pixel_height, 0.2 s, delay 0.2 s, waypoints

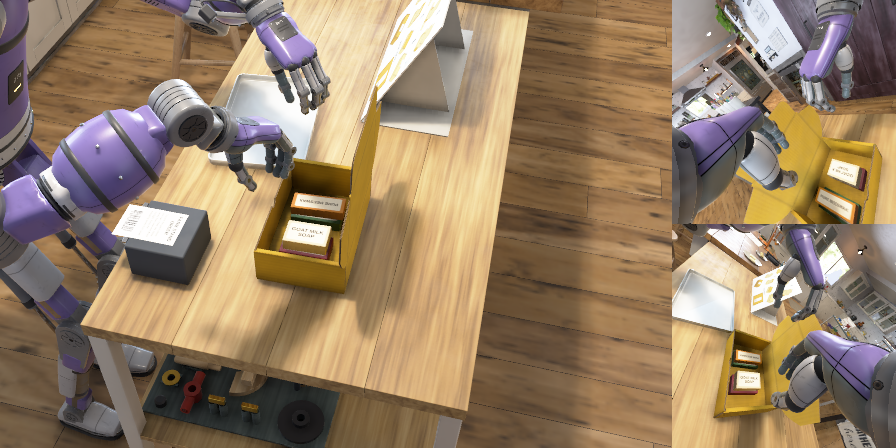R -108 836 900, 16 99 -3, 67 -9 74, 29, tips 15 25 125, 21 69 125, 4 69 126, -12 69 122. L -55 804 1048, 20 97 -13, -60 22 77, 36, tips 15 -21 124, 21 -72 125, 4 -72 126, -12 -73 122. Base. Camera 1088, 1 72 69, 100 -1 0

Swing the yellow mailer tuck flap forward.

R261173253500500500500t500501500i500500500r500499500 L320098304492469494488t501492499i500504500m500502499r500506500 B500500500
